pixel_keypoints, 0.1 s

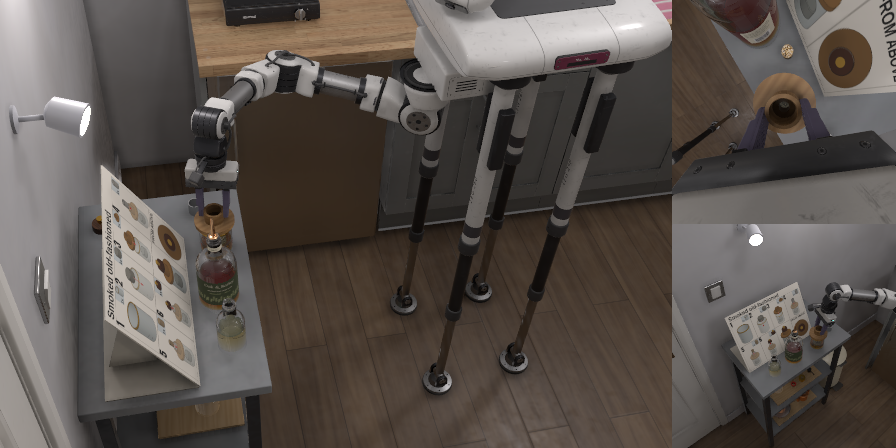R -278 -31 1895, -4 82 56, -100 -5 0, 44. Base. Camera 1488, 4 -69 -72

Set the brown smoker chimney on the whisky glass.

R376413502391482502366480502 B500500500
